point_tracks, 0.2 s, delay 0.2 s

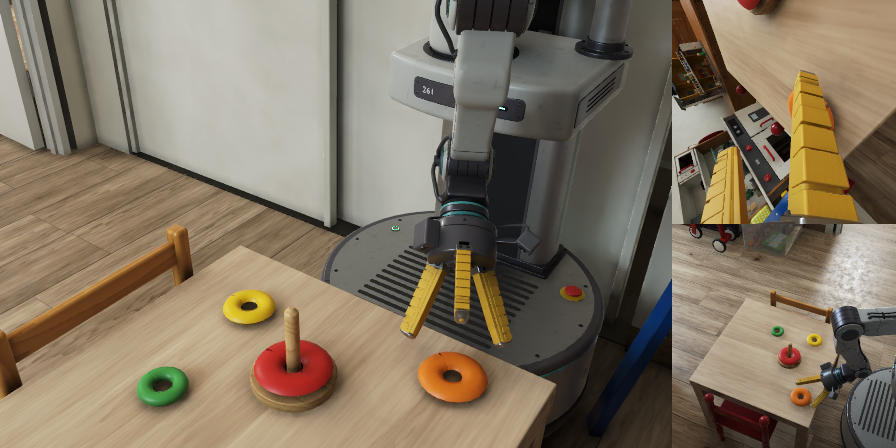R 149 139 835, -13 91 -38, 9 40 91, 101. Camera 1067, 0 -85 -52
0: (461.1, 245.6, 0.881)
1: (459.7, 323.1, 0.780)
2: (452.6, 347.0, 0.890)

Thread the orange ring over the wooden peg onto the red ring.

0: (459.6, 256.2, 0.877)
1: (458.0, 335.5, 0.776)
2: (451.0, 357.9, 0.886)
